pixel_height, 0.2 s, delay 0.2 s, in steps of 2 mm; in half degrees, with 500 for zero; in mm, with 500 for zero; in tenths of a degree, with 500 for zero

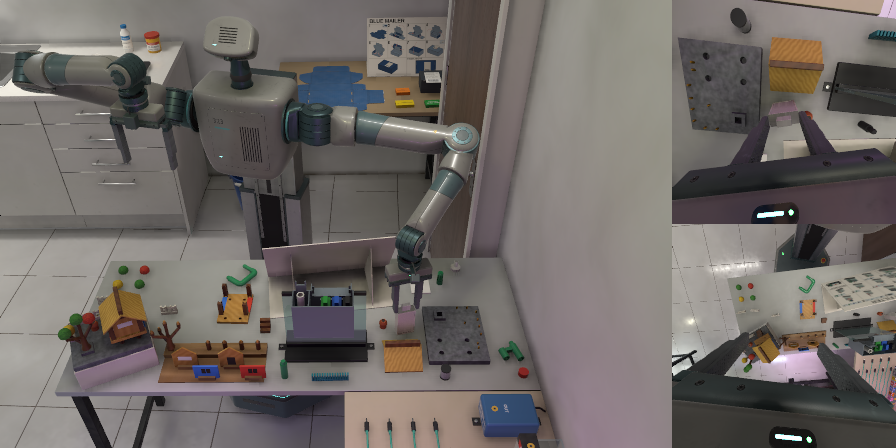R -517 907 1392, 0 100 0, 97 0 -26, 128. L 183 1377 1291, 0 100 0, -97 0 -24, 56. Base. Camera 1491, -1 63 77, 100 2 0

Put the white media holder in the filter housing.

R149160292 L405305057500500500445 B500500500
